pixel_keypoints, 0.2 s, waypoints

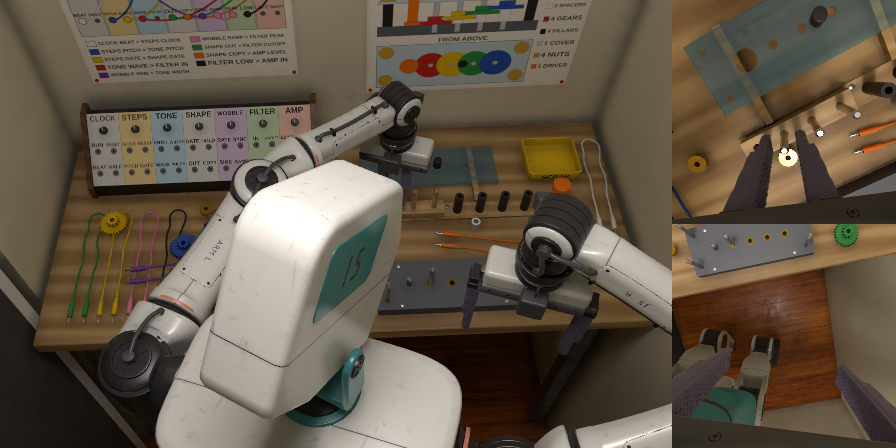R 256 152 992, 3 57 82, 95 23 -20, 128. L 115 -56 1392, 3 57 82, 95 23 -20, 28. Base. Camera 1178, -3 -57 -82

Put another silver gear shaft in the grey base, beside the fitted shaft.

L558399500561459502552455498 B500500500
